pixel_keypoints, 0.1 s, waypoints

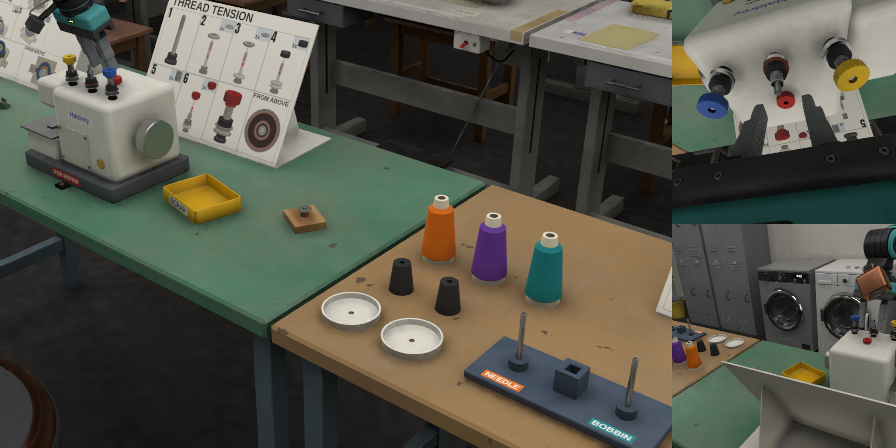R -440 -305 1789, 22 71 67, -77 -30 57, 40. Camera 819, 0 -88 -47

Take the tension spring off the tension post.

R217194480265266488245256488
